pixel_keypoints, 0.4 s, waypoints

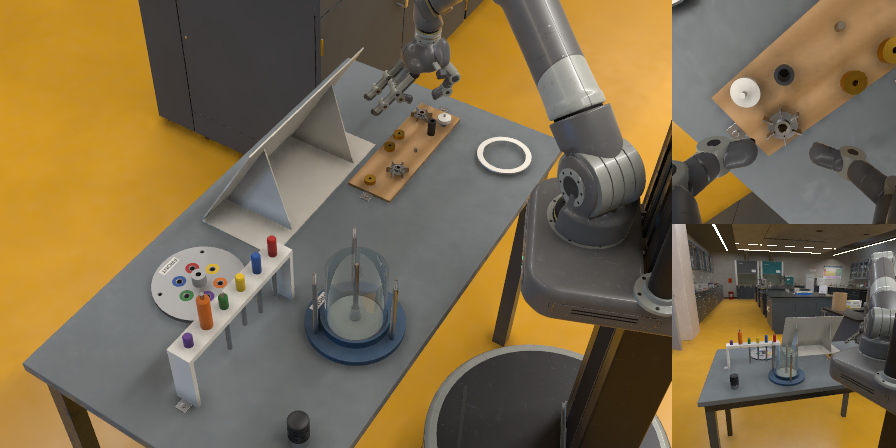R 207 -301 2169, 0 69 72, -96 19 -19, 47, tips 0 -37 158, 30 125 157, 0 34 160, -30 124 158. Base. Camera 1431, 0 -69 -73

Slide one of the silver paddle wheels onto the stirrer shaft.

R587258503598315504569323503t500499500i500500500m500500499r500501499 B500500500
